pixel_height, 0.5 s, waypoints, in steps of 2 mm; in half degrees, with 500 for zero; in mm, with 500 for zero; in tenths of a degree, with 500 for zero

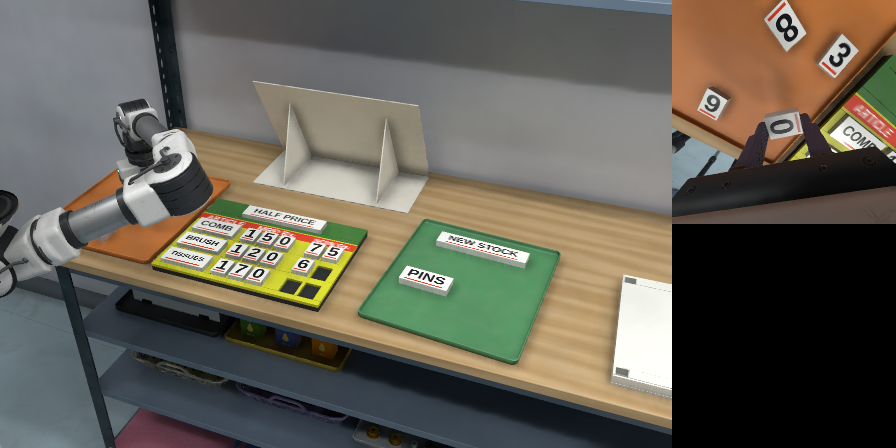R -428 848 1382, 0 100 1, 89 -1 46, 45. Base. Camera 1801, -1 55 84, 100 1 0

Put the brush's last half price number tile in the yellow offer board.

R188215476500566501490 B500500500
